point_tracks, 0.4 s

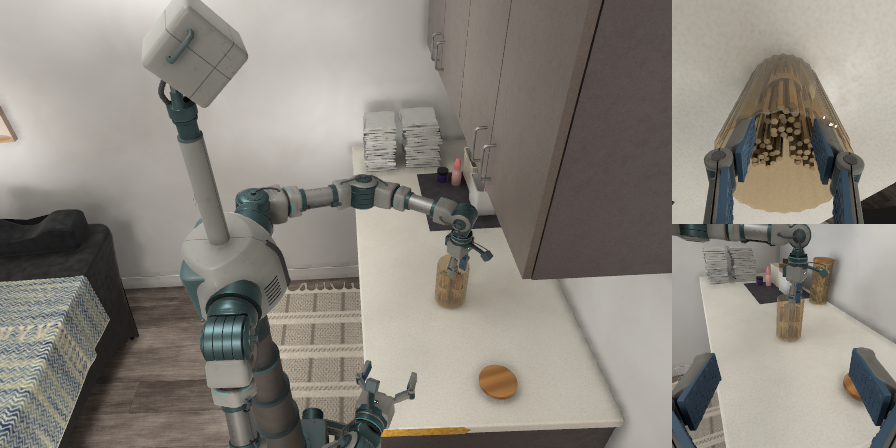R 127 332 1136, 40 -55 73, 91 14 -39, 96. L 388 148 1591, 7 77 64, -73 47 -49, 45. Base. Camera 1299, -7 -77 -64
0: (372.6, 412.1, 1.048)
1: (366.9, 362.2, 1.159)
2: (415.4, 375.0, 1.114)
10: (459.8, 241.3, 1.514)
11: (450.1, 274.6, 1.575)
12: (462.7, 264.0, 1.606)
base: (0.000, 0.000, 0.000)

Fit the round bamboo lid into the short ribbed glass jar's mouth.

0: (380.9, 409.3, 1.052)
1: (374.4, 361.2, 1.166)
2: (422.9, 373.9, 1.121)
10: (460.5, 230.9, 1.488)
11: (450.8, 265.2, 1.548)
12: (463.6, 254.6, 1.580)
